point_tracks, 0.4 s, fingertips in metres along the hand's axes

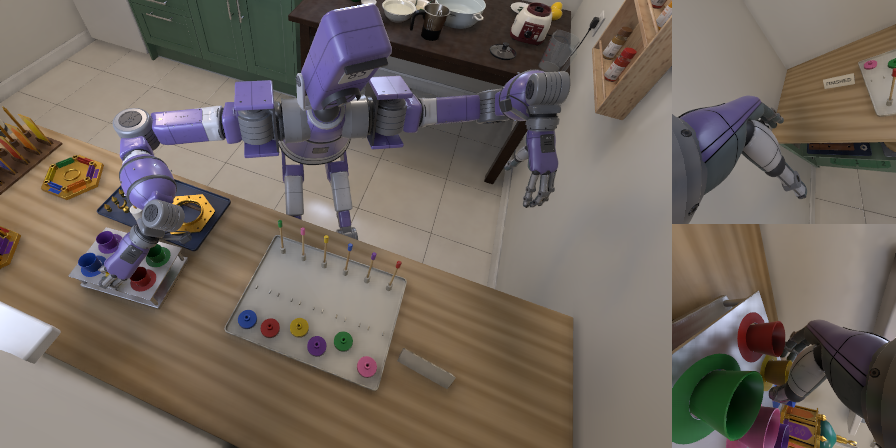R -565 116 912, -73 22 64, -24 80 -55, 51, tips 14 14 125, 23 79 125, 6 79 125, -10 40 66. L 451 -98 875, -5 56 83, -15 -82 55, 96, tips 15 12 123, 21 -106 124, 4 -106 125, -13 -107 122. Base. Camera 944, 5 -56 -83
0: (132.4, 261.1, 0.835)
1: (123.4, 256.6, 0.932)
2: (107.2, 280.4, 0.893)
3 thumb: (0.014, 0.014, 0.125)
4 index: (0.023, 0.079, 0.125)
5 middle: (0.006, 0.079, 0.125)
6 ring: (-0.010, 0.040, 0.066)
10: (544.0, 147.3, 0.776)
11: (507.8, 165.8, 0.907)
12: (528.3, 201.7, 0.843)
13 thumb: (0.015, 0.012, 0.123)
14 index: (0.021, -0.106, 0.124)
15 middle: (0.004, -0.106, 0.125)
16 ring: (-0.013, -0.107, 0.122)
base: (0.000, 0.000, 0.000)

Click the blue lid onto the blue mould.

0: (134.6, 253.3, 0.785)
1: (129.9, 251.5, 0.888)
2: (112.3, 276.2, 0.848)
3 thumb: (0.015, 0.014, 0.125)
10: (544.0, 147.2, 0.776)
11: (507.8, 165.8, 0.907)
12: (528.3, 201.6, 0.843)
